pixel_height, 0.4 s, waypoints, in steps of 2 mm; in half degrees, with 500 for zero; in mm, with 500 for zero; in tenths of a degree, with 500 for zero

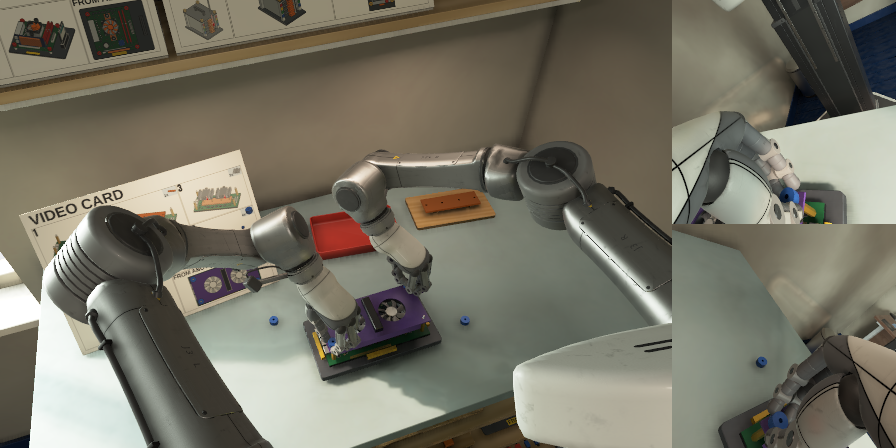R 118 828 641, 1 100 0, 79 -1 -61, 12, tips 16 36 134, 26 63 136, 7 64 135, -11 43 72. L -32 829 509, 0 100 0, -79 0 61, 11, tips 16 -37 135, 26 -64 135, 7 -64 135, -11 -43 71. Base. Camera 1734, -2 72 70, 100 3 0

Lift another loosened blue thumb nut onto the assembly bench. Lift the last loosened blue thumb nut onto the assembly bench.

R406281453500492500488t502518494i498490496m500492496r500500498 L331340452500492500489t503474489i497512495m499511495r500500495 B500500500
